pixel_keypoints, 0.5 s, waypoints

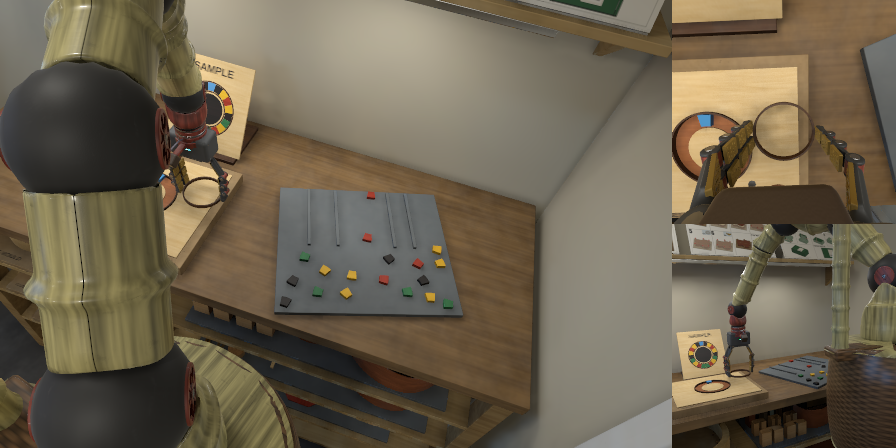R -319 -84 1091, -9 61 78, 95 29 -11, 95. Base. Camera 1768, 11 -63 -76

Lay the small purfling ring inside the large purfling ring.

R301386493293432493334452495
